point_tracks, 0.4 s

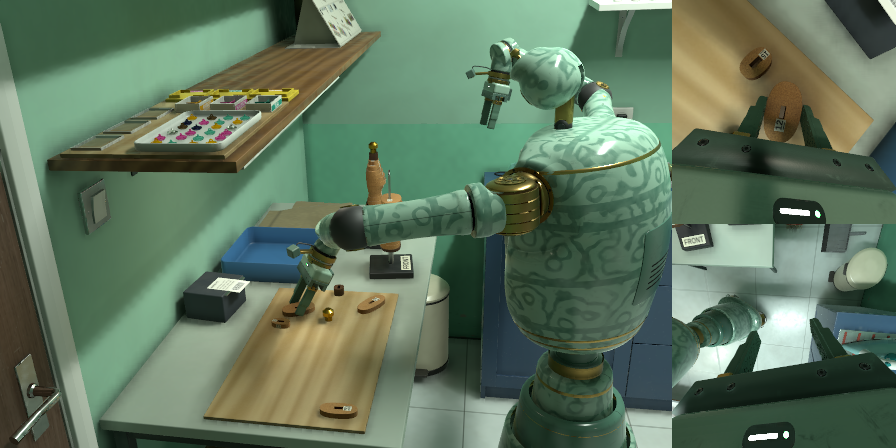R 460 -307 2059, -18 94 28, -8 -29 95, 70. L -95 201 1676, -43 88 20, -30 -35 89, 47. Base. Camera 843, -5 -92 -38
0: (496.5, 82.3, 2.026)
1: (491.0, 124.2, 2.016)
2: (482.4, 119.7, 2.101)
10: (317.5, 262.1, 1.652)
11: (293.4, 298.2, 1.705)
12: (300.1, 310.5, 1.646)
base: (0.000, 0.000, 0.000)

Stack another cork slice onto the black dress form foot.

10: (319.3, 235.6, 1.631)
11: (296.1, 272.7, 1.688)
12: (300.4, 283.6, 1.631)
